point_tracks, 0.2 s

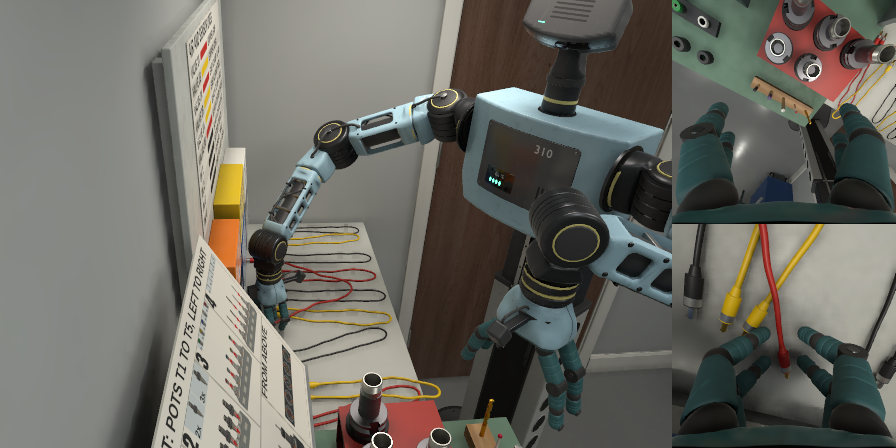R -160 241 1233, -4 86 50, 49 45 -74, 28, tips 19 -22 132, 19 22 132, -19 23 132, -19 -23 131. L 232 194 638, -5 87 50, -60 -42 68, 112, tips 19 66 131, 19 -66 131, -19 -66 131, -19 66 131. Base. Camera 1646, 5 -87 -49
0: (268.5, 281.8, 1.173)
1: (266.2, 315.4, 1.251)
2: (273.8, 327.0, 1.215)
3: (0.019, -0.022, 0.132)
4: (0.019, 0.022, 0.132)
5: (-0.019, 0.023, 0.132)
6: (-0.019, -0.023, 0.131)
10: (541.5, 301.1, 0.578)
11: (476.5, 345.0, 0.683)
12: (564.5, 410.7, 0.593)
13: (0.019, 0.066, 0.131)
14: (0.019, -0.066, 0.131)
15: (-0.019, -0.066, 0.131)
16: (-0.019, 0.066, 0.131)
base: (0.000, 0.000, 0.000)

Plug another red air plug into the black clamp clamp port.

0: (268.0, 271.5, 1.158)
1: (265.9, 306.3, 1.236)
2: (273.4, 317.5, 1.201)
3: (0.019, -0.021, 0.131)
4: (0.019, 0.021, 0.131)
6: (-0.019, -0.022, 0.132)
10: (541.1, 300.6, 0.579)
11: (476.3, 344.7, 0.683)
12: (564.2, 410.2, 0.593)
